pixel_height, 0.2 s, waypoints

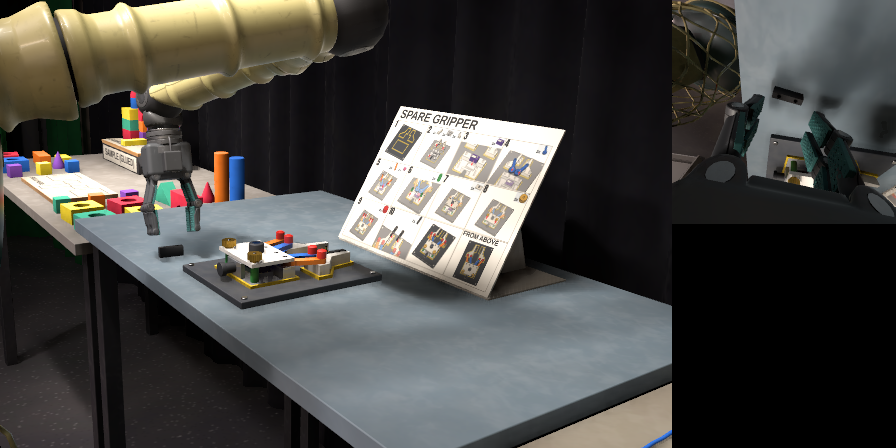R -289 345 1314, 12 97 -23, 89 0 45, 60. Base. Camera 408, 1 25 97, 100 -2 0

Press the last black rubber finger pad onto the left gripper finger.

R172226058500500500500 B500500500
